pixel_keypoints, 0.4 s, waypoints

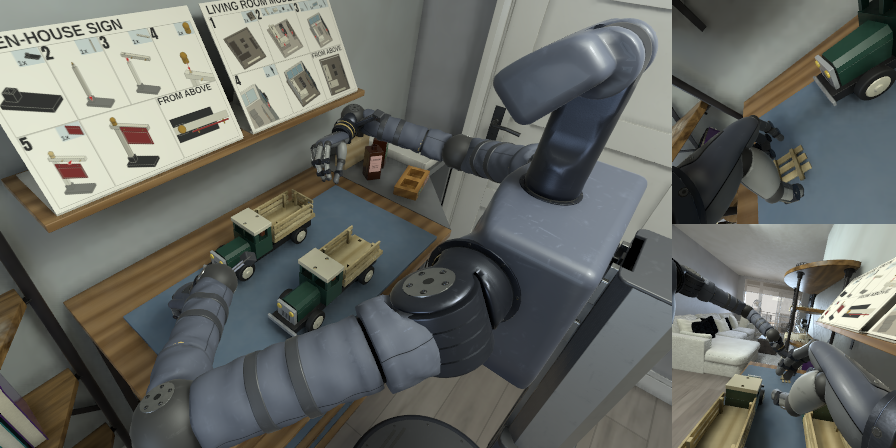R -12 -120 1016, -2 99 -12, -65 -10 -75, 20, tips 15 29 124, 23 64 125, 6 65 125, -10 40 65, -22 39 59. L -309 214 921, -4 78 63, 84 37 -40, 49, tips 15 -3 124, 15 -91 125, 6 -43 74, -10 -40 66, -21 -39 60. Base. Camera 820, 5 -77 -63

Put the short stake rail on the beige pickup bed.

R483383542483448517472436513t500498501i500502500m500501500r500500500l500500500 L356583499377648498355625501t500500500i500500500m500500500r500499500l500500500 B500500500
